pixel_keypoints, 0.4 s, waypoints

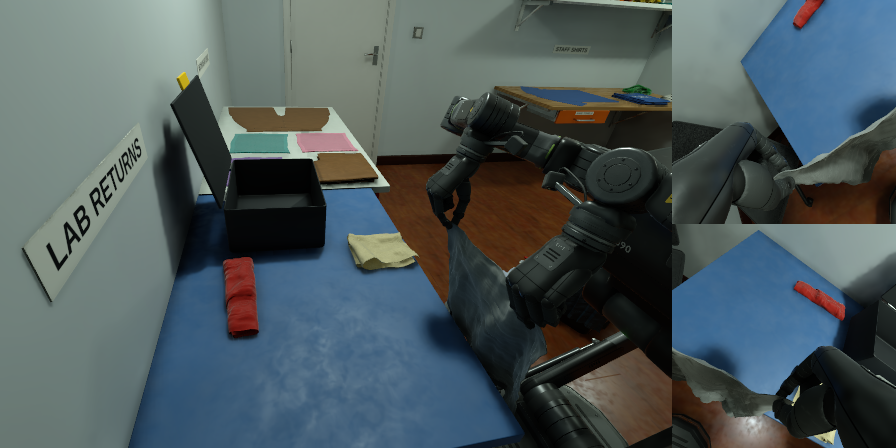R 245 -3 733, 23 85 48, -96 28 -4, 0, tips 16 42 122, 17 54 124, 7 45 63, -10 43 56, -22 42 51. L 294 141 510, 24 87 44, 96 -28 3, 0, tips 14 -42 124, 17 -54 125, 6 -45 63, -10 -43 56, -22 -41 51. Base. Camera 577, 5 -84 -53

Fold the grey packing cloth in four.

R596429503606503504597507504t501510496i501489495m500500500r500500500l500500500 L678555506685651506673656506t503485494i503516494r500500500l500500500 B500499500
